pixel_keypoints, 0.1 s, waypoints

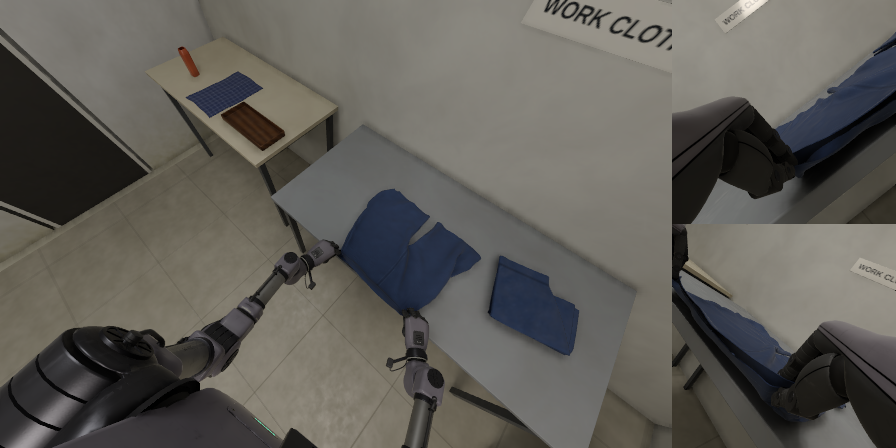R 258 333 833, 9 -16 98, 11 -98 -17, 0, tips 14 39 125, 21 51 126, 5 50 126, -11 47 122, -28 48 110. L 4 120 940, 47 5 88, -65 70 31, 0, tips 14 -43 122, 21 -51 126, 5 -43 123, -11 -47 122, -28 -48 109. Base. Head 31 63. Camera 935, 0 -45 -89

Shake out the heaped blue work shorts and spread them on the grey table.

R575664502567637502568629502t507540478i498475487m500487493r500501500l500501500 L484545503498544502501540502t506469482i498525487m500507495r500500500l500500500 B500500500
